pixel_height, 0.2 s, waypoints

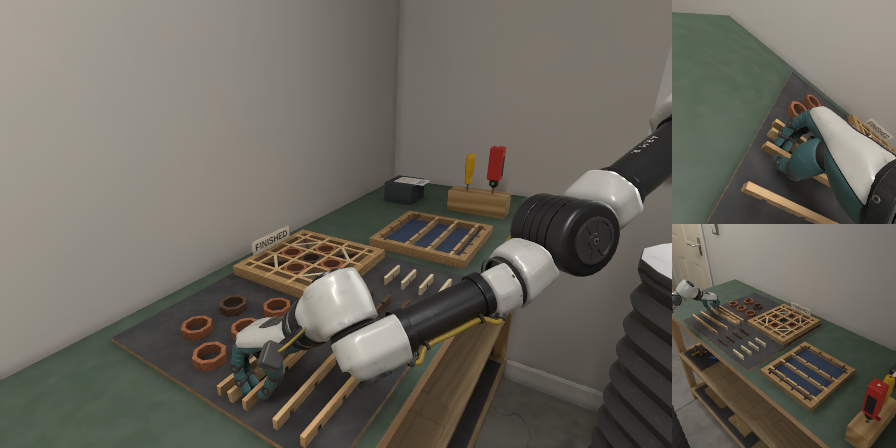R -128 439 462, -16 99 3, -84 -15 53, 10, tips 15 34 124, 24 60 125, 6 59 125, -10 40 66, -21 39 60. Base. Camera 469, -1 36 93, 100 2 0

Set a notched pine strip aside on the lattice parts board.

R256387028500500500499t500499500i499500501m499500500r500499500l499500500 B500500500
